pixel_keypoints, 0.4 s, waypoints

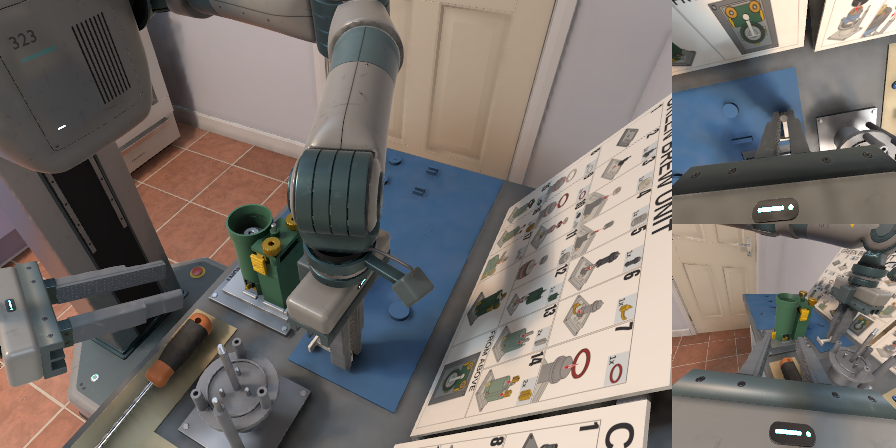R -209 75 567, 78 -17 61, 59 55 -60, 46. L 13 158 581, 5 71 70, -53 61 -59, 14. Camera 538, -4 -72 -70

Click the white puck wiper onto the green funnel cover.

R215632500318566500338617500 L492466340493599370503580359
